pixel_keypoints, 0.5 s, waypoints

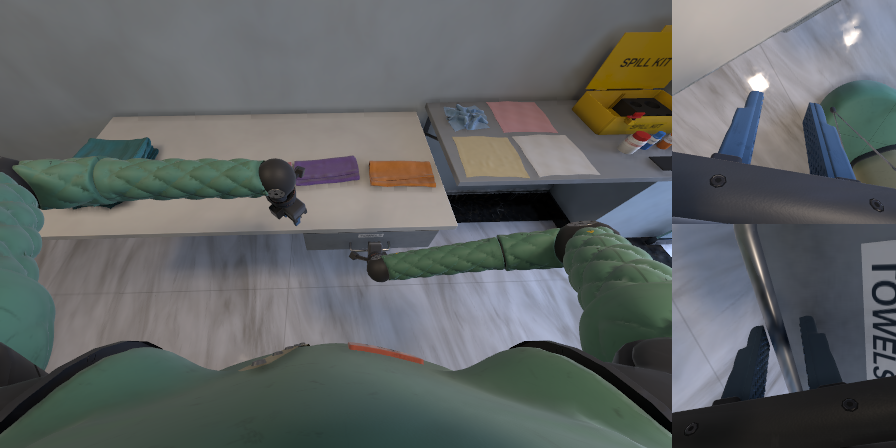R 144 105 1001, 0 -20 98, 0 -98 -20, 26. L -135 -20 742, 0 40 92, 76 59 -26, 34. Base. Head 0 56. Camera 1579, 0 -55 -83

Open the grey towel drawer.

R538551500533540497534533502 L447460500461497500449481500 B499500500 E503499
